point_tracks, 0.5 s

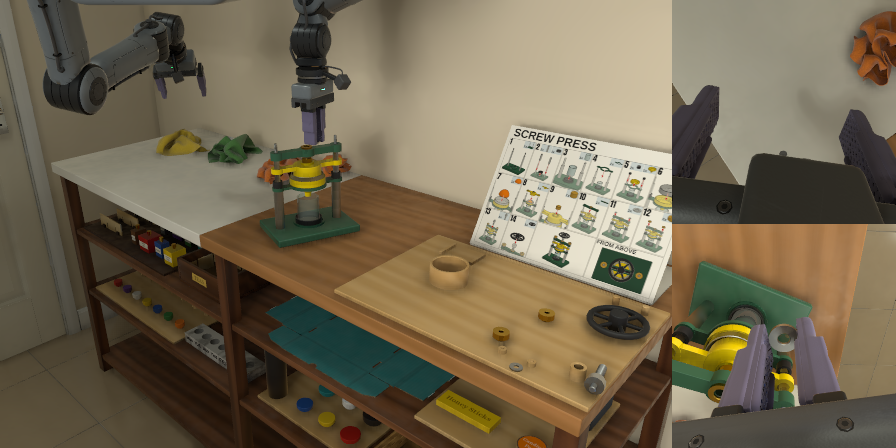R -48 -191 1361, 2 92 39, -53 34 -78, 21. L -408 -357 1650, -1 53 85, 100 -7 5, 94. Base. Camera 648, -2 -92 -40
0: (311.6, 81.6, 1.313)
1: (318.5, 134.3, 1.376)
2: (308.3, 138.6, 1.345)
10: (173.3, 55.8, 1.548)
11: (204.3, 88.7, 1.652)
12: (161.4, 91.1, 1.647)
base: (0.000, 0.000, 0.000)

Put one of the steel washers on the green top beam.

0: (275.4, 79.4, 1.389)
1: (280.0, 130.1, 1.446)
2: (276.8, 132.4, 1.428)
10: (173.2, 55.7, 1.548)
11: (204.4, 88.6, 1.653)
12: (161.5, 91.0, 1.647)
